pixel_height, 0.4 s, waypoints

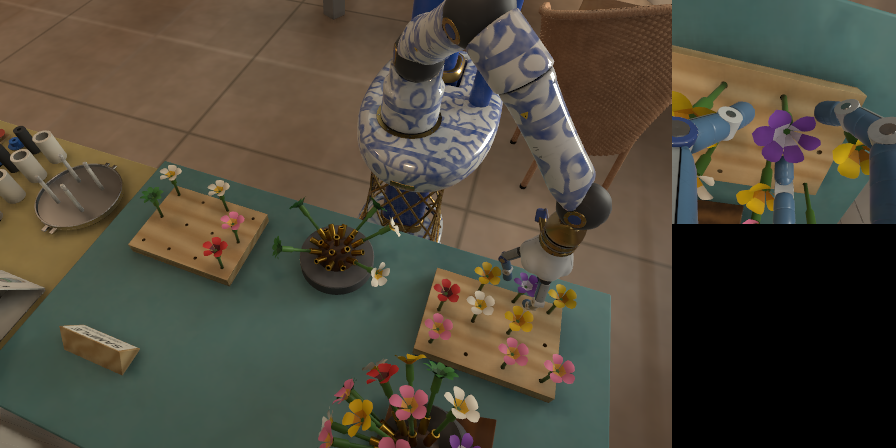R 368 761 403, 0 100 -1, 78 0 -62, 56, tips 0 -36 147, 32 18 147, -32 18 146. Base. Camera 867, -1 81 59, 100 1 0

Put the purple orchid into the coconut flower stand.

R522288089500500500463t500521500i482490500m517490500 B500500500
